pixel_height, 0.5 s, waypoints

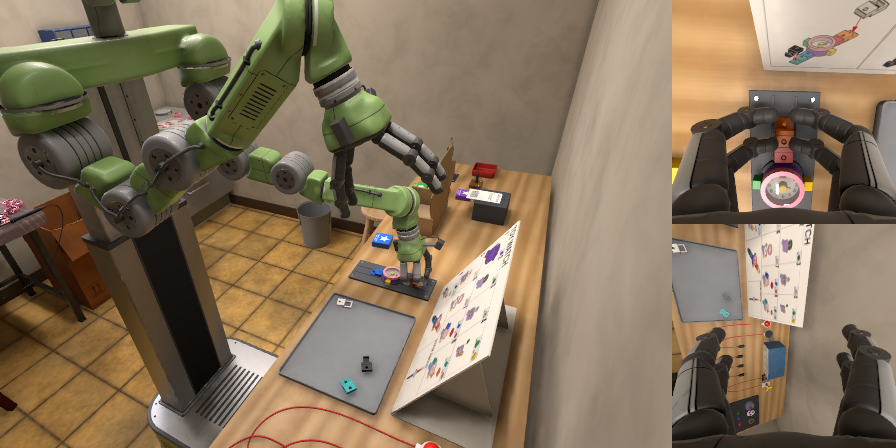R 64 262 498, 42 90 -9, 84 -42 -35, 126, tips 18 -74 147, 18 74 147, -18 74 147, -18 -74 147. L 199 722 827, 23 97 -12, -46 0 -89, 9, tips 18 12 131, 18 -13 131, -18 -13 131, -18 13 131. Base. Camera 748, -3 53 85, 100 5 0

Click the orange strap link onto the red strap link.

R388191486500500500500 L418285007500500500494t500499499i500506498m500505498r500493498 B500500500
